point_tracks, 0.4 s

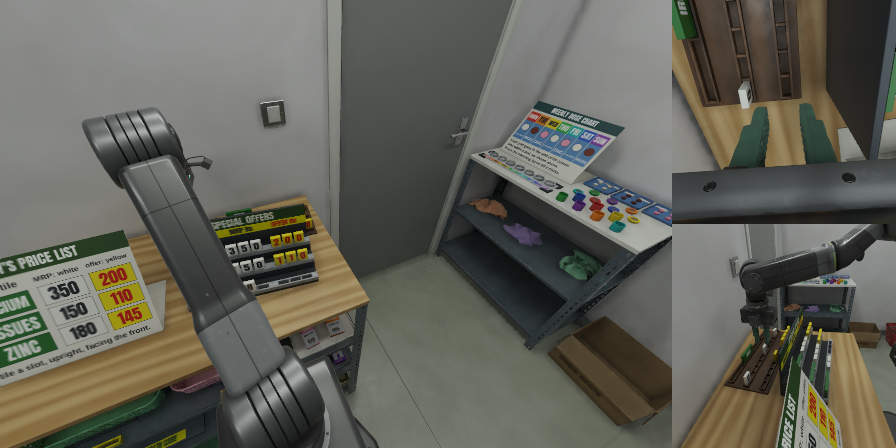R -459 -57 860, 1 75 66, 29 63 -72, 26. Base. Camera 733, 0 -75 -66
0: (177.6, 172.7, 0.781)
1: (193.0, 201.3, 0.877)
2: (191.6, 209.6, 0.844)
base: (0.000, 0.000, 0.000)

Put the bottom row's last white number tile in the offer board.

0: (178.8, 187.0, 0.870)
1: (192.6, 211.5, 0.966)
2: (191.3, 219.4, 0.933)
